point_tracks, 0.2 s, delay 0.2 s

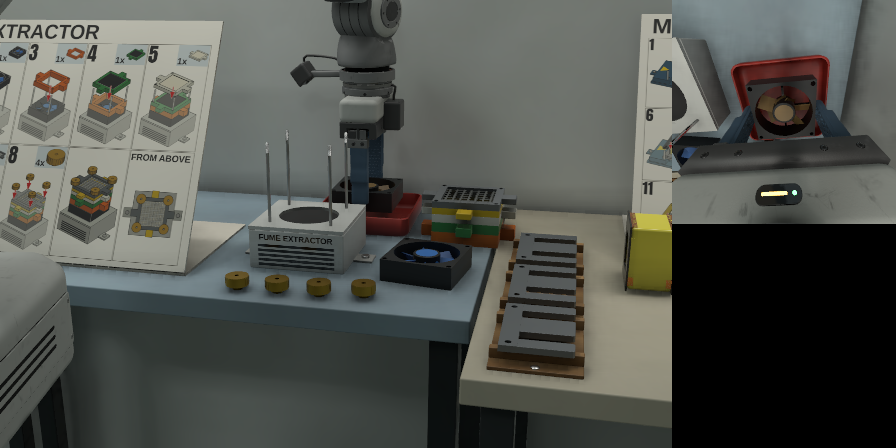R 42 -50 1147, 2 96 29, 25 -29 92, 79. Base. Camera 1141, -1 -96 -30
0: (366.4, 93.0, 1.112)
1: (358.4, 194.6, 1.102)
2: (374.7, 175.7, 1.193)
base: (0.000, 0.000, 0.000)

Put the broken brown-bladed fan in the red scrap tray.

0: (365.8, 110.4, 1.118)
1: (358.8, 210.6, 1.112)
2: (373.4, 192.5, 1.194)
